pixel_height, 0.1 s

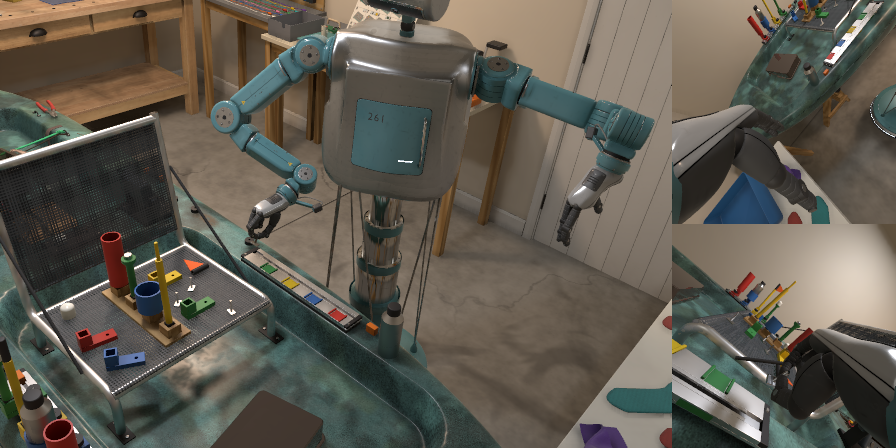R -156 1001 1403, -36 87 -33, -64 -49 -59, 0, tips 17 37 106, 20 53 108, 6 45 62. L 570 711 1119, 24 95 18, 76 -30 57, 96, tips 15 12 123, 21 -106 124, 4 -106 125. Base. Camera 1066, 4 55 83, 100 -6 0

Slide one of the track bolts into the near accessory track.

R257242039496501506501t500503498i500497498m500500500 L580222355
